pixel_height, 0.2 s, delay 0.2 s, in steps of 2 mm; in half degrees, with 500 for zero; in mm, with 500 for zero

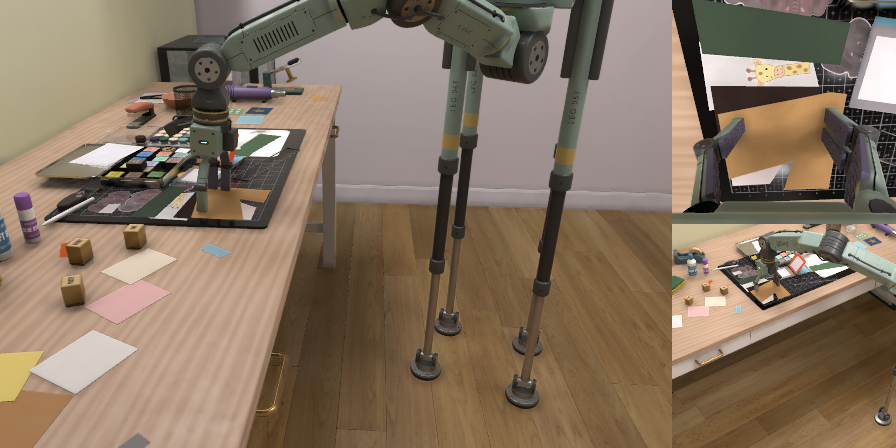R -240 413 981, -10 100 2, 10 -1 99, 95. Camera 1192, 0 43 90, 100 0 0

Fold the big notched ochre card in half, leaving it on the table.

R210198386500500501525
